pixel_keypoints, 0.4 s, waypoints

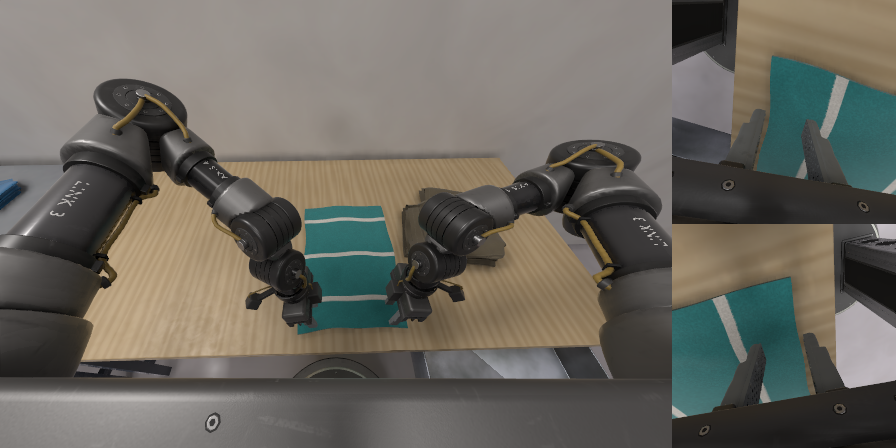R 136 209 541, -20 70 69, 4 71 -71, 39. L -57 214 537, 22 68 70, -4 -71 71, 38. Base. Head 0 52. Camera 1418, 0 -62 -79

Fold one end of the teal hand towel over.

R577620524553626532557663544 L462628522478629533477670537 B500500500
